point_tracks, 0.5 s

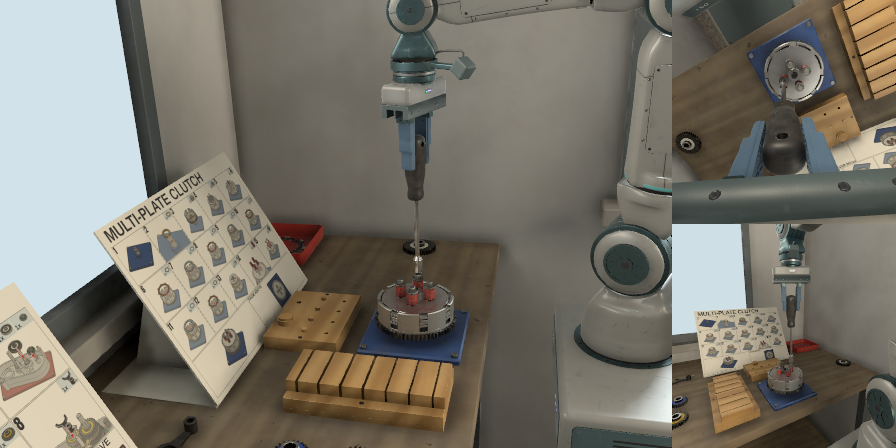R 123 -101 1053, 6 93 36, -61 31 -73, 31. Base. Camera 1402, -6 -93 -35
0: (413.3, 79.7, 1.011)
1: (422.9, 153.7, 1.072)
2: (405.5, 161.8, 1.035)
base: (0.000, 0.000, 0.000)

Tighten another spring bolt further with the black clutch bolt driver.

0: (413.9, 84.7, 1.014)
1: (422.0, 159.0, 1.071)
2: (407.9, 165.6, 1.041)
